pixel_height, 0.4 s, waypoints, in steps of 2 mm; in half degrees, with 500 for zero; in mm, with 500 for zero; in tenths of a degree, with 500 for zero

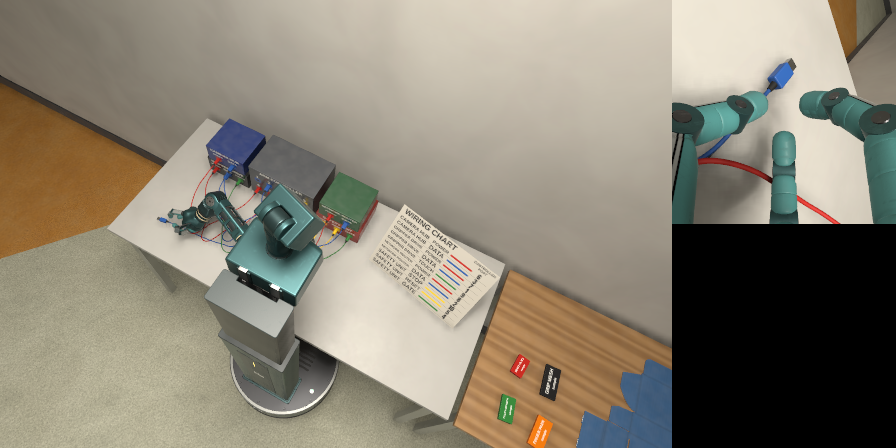R -519 1594 837, -79 56 26, 1 -42 91, 27, tips 0 -22 153, 19 11 152, -19 11 152. Base. Camera 2449, 7 88 47, 100 -8 0

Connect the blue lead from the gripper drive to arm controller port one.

R164217417500500500501t500501500i500499500m500499500 B500500500
